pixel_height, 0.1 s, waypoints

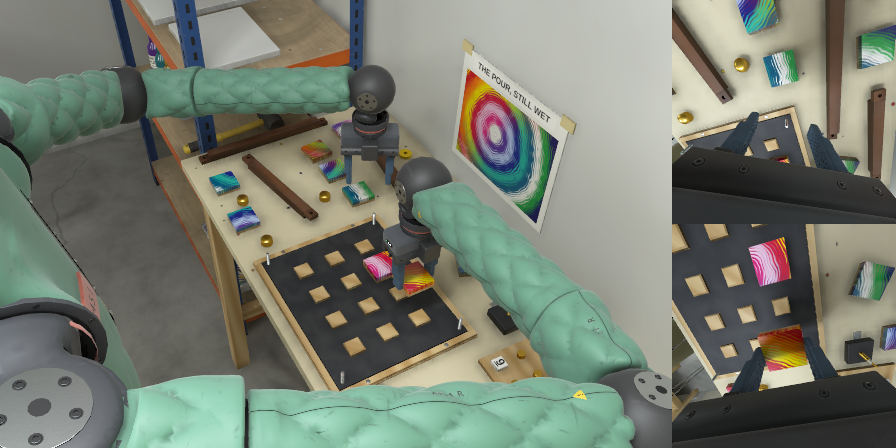R 130 916 810, 0 100 -1, 88 1 47, 53. L 59 917 1076, 0 100 0, 100 0 -3, 68. Base. Camera 1029, -1 70 72, 100 1 0

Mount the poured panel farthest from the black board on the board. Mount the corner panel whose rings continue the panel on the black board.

R368222099501500500490 L354123112500576499500
